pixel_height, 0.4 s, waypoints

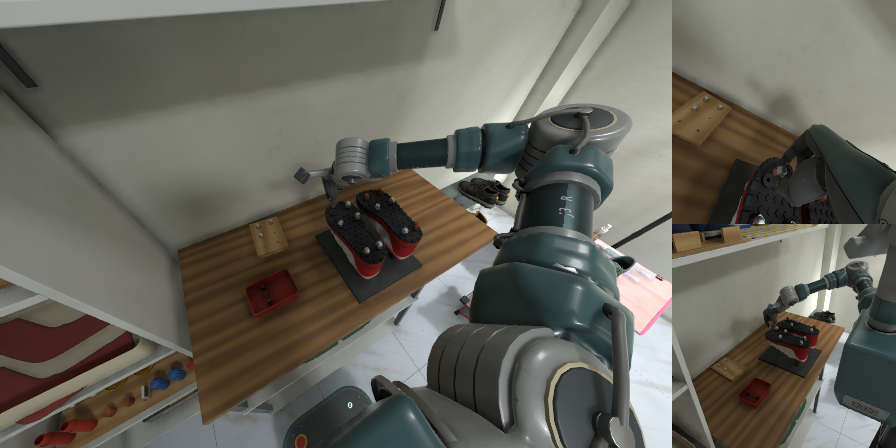R -16 450 481, 0 100 0, -31 0 95, 5, tips 15 32 124, 16 58 126, 6 45 63, -10 43 56, -22 42 51. Base. Head -30 49. Camera 678, 0 76 65, 100 0 0

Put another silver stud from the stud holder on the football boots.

R332200228500498499495t501512497i502489496m500500500r500500500l501499500 B500500500
